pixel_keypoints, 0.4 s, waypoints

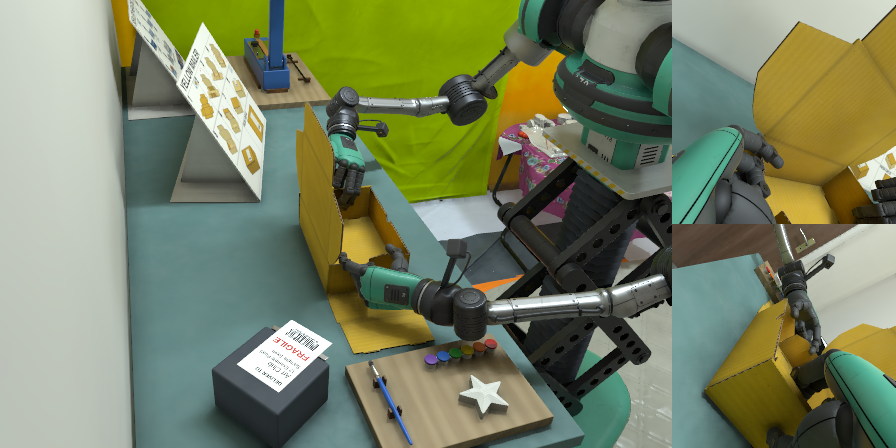R 8 -45 1214, -29 95 14, 37 24 -90, 10, tips 15 34 123, 23 59 124, 7 58 125, -10 41 61, -22 40 55. L 56 54 1036, -23 -40 89, 97 -9 21, 46, tips 21 -6 124, 15 -90 124, 6 -44 74, -10 -41 66, -21 -39 59. Base. Camera 689, 4 -83 -56

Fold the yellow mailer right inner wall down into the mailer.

R514379520500464497505464504t502517495i499491498m499486495r500501499l500501499 L551600504546545503513552504t495499500i497500500m500500500r500500500l499500500
